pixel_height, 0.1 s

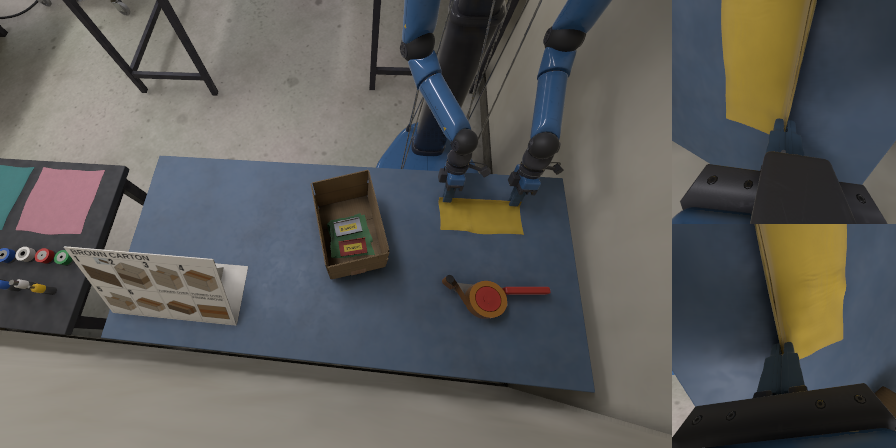R 320 1046 471, -3 93 -37, -7 -38 -92, 4. L 540 1047 451, -3 93 -37, 8 37 92, 3. Base. Camera 1067, -6 94 34, 100 6 0

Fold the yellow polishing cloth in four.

R446196023501500500516 L513200022500499499515 B500500500
